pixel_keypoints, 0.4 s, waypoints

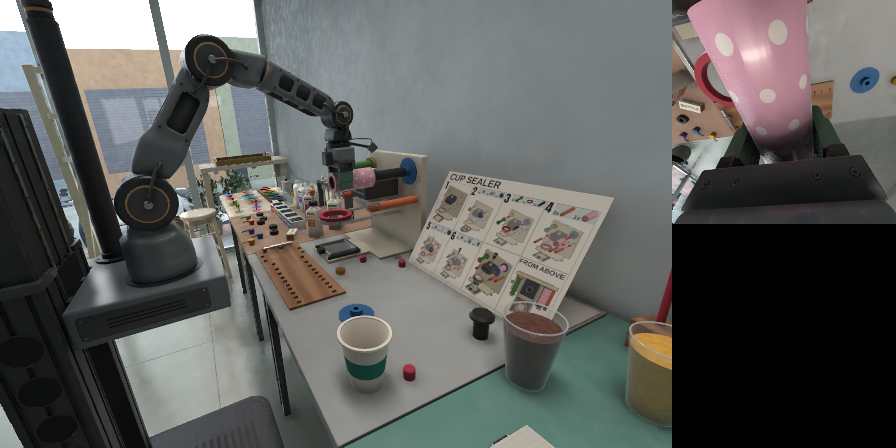R 14 -119 924, 7 94 32, 41 27 -87, 58. Base. Camera 452, -7 -95 -32

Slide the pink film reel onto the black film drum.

R523371529520430523531435534
